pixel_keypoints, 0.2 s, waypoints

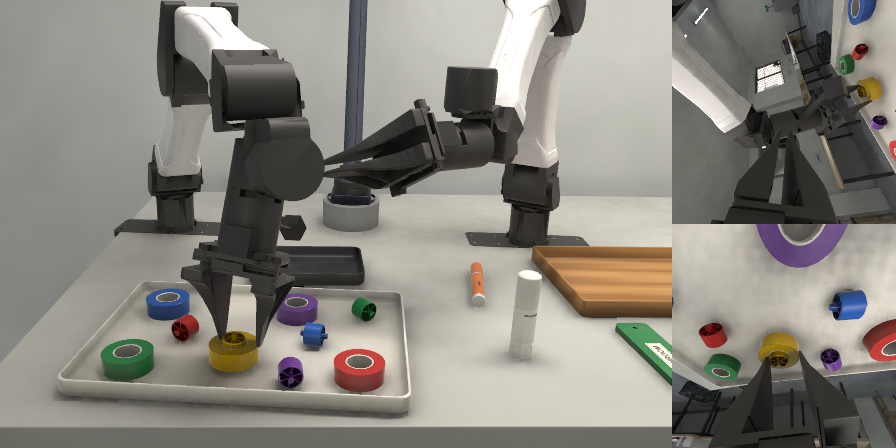R -98 113 659, -18 98 1, 98 18 -12, 37. L -6 -63 713, -82 12 -56, 25 96 -15, 10. Camera 1152, 2 -95 -31

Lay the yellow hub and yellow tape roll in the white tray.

R426495502382655503430670504
